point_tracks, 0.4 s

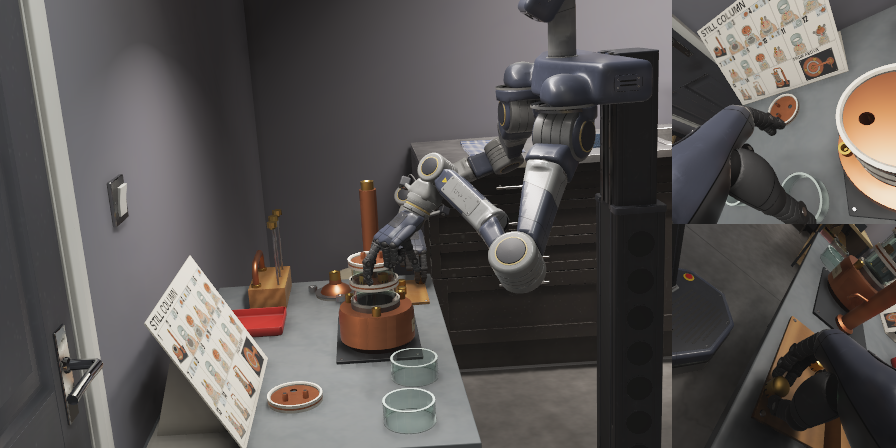R 237 149 2341, 8 98 19, -3 19 -98, 17, tips 15 31 124, 24 64 126, 6 62 125, -10 40 61, -21 40 55. L 123 105 1785, 8 95 29, 91 -18 37, 96, tips 15 12 123, 24 -105 124, 7 -106 125, -10 -41 64, -21 -39 59. Base. Camera 753, -8 -97 -24
0: (416.6, 234.4, 2.318)
1: (418.6, 274.1, 2.359)
2: (419.5, 277.5, 2.322)
3: (0.015, 0.031, 0.124)
4: (0.024, 0.064, 0.126)
5: (0.006, 0.062, 0.125)
6: (-0.010, 0.040, 0.061)
7: (-0.021, 0.040, 0.055)
10: (388.6, 218.6, 1.751)
11: (415.5, 266.3, 1.807)
12: (367.8, 277.4, 1.764)
13: (0.015, 0.012, 0.123)
14: (0.024, -0.105, 0.124)
15: (0.007, -0.106, 0.125)
16: (-0.010, -0.041, 0.064)
17: (-0.021, -0.039, 0.059)
base: (0.000, 0.000, 0.000)

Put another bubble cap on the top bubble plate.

0: (416.6, 231.1, 2.314)
1: (418.7, 271.7, 2.348)
2: (419.2, 273.7, 2.327)
3: (0.016, 0.042, 0.121)
4: (0.023, 0.057, 0.124)
5: (0.006, 0.057, 0.123)
6: (-0.010, 0.041, 0.057)
7: (-0.021, 0.040, 0.052)
10: (405.1, 259.5, 1.716)
11: (433.1, 308.8, 1.763)
12: (382.9, 318.9, 1.729)
14: (0.024, -0.106, 0.124)
15: (0.006, -0.106, 0.125)
16: (-0.010, -0.041, 0.065)
17: (-0.021, -0.039, 0.060)
